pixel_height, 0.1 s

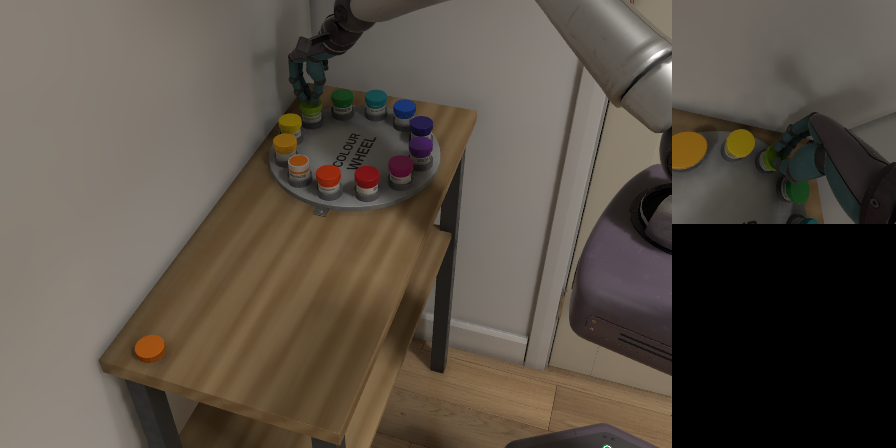R -80 776 1240, 0 100 0, -72 0 70, 7, tips 15 36 124, 24 58 125, 6 58 125, -10 40 66, -21 39 59. Base. Camera 848, -3 66 75, 100 4 0

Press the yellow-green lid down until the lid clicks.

R310098065500500500502t500499500i500501500m500501500r500500500l500500500
